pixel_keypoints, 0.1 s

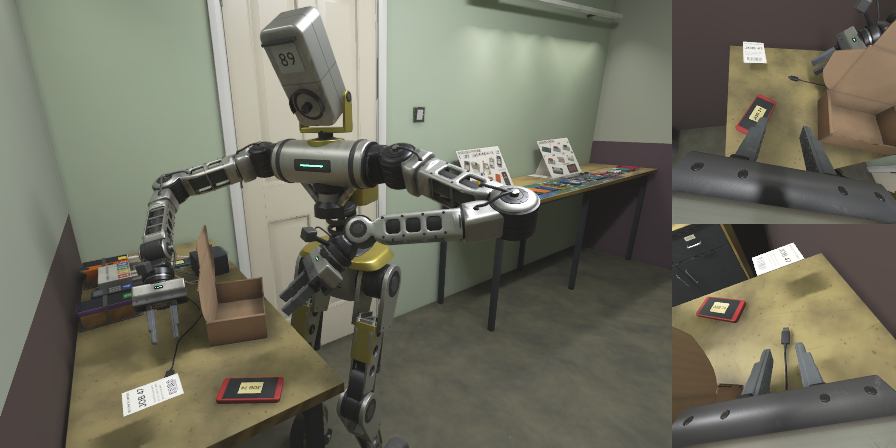R -374 245 800, 32 84 -44, -91 15 -38, 32. L -99 160 752, -73 69 4, -22 -28 93, 46. Base. Camera 523, -3 -96 -29

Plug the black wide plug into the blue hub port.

R324593498 L493555500 B500500500
